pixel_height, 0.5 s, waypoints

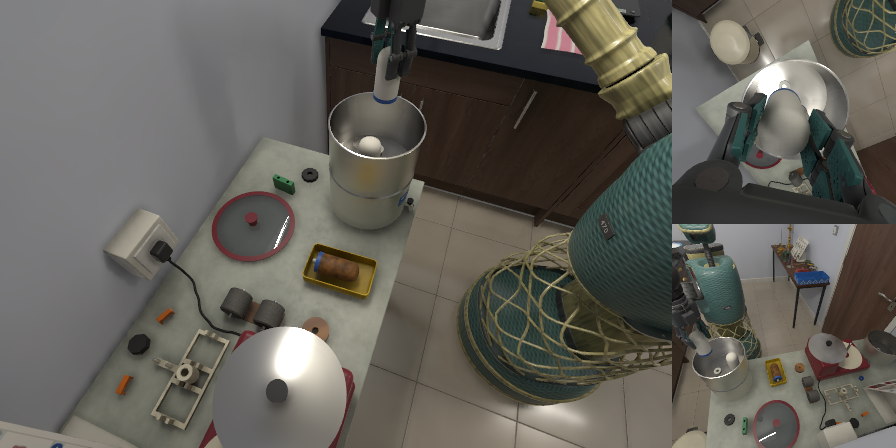R 110 398 638, -1 100 0, 40 0 -91, 50. Camera 805, 0 85 53, 100 0 0

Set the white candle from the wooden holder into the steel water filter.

R385093329500500499490
